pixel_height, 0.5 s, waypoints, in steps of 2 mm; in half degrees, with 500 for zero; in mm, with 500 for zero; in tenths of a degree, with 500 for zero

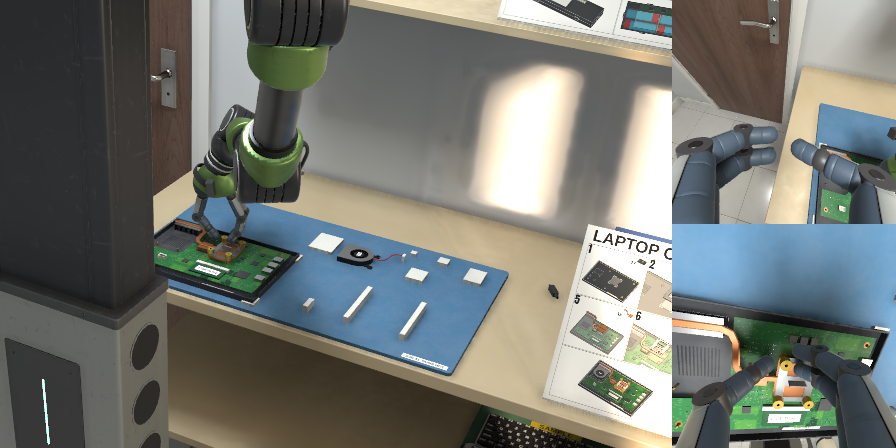R -159 957 1716, 16 99 -2, 98 -16 -14, 19, tips 0 -19 145, 12 17 146, -12 17 147. L -411 736 1785, 16 68 71, 97 2 -24, 12, tips 0 15 129, 12 -14 130, -12 -14 131. Base. Camera 1854, 3 47 88, 100 -7 0

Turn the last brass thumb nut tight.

R222233447500483500501t500501501i500500500m500500500 L100109559498500501500t500499500i500500500m500501500 B500500500
